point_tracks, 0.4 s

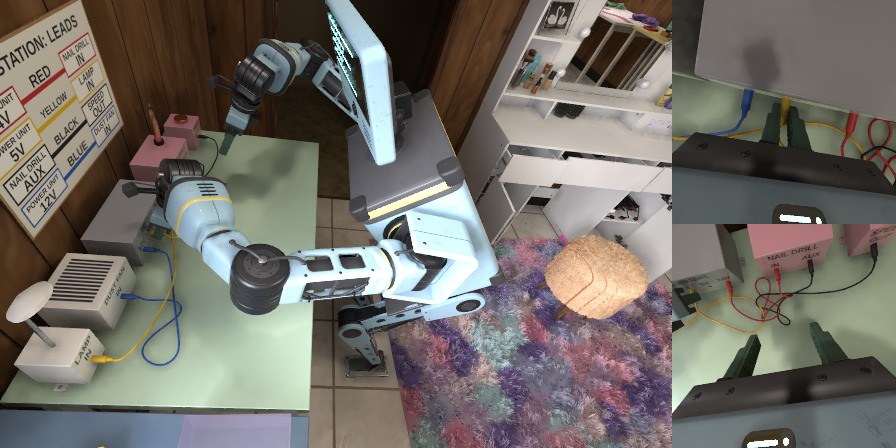R -296 -223 930, -52 59 62, -2 -73 68, 70. L -440 20 856, -53 59 61, -2 -73 69, 11. Base. Camera 729, 14 -68 -72
0: (241.4, 105.3, 0.856)
1: (222.4, 150.4, 0.899)
2: (228.8, 131.6, 0.960)
10: (170.0, 200.5, 0.783)
11: (160.7, 226.3, 0.866)
12: (156.6, 235.4, 0.845)
base: (0.000, 0.000, 0.000)

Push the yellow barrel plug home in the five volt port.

0: (240.7, 105.5, 0.856)
1: (221.8, 150.6, 0.900)
2: (228.2, 131.8, 0.961)
10: (172.0, 200.9, 0.783)
11: (161.9, 228.3, 0.863)
12: (159.2, 234.3, 0.849)
base: (0.001, 0.000, -0.001)
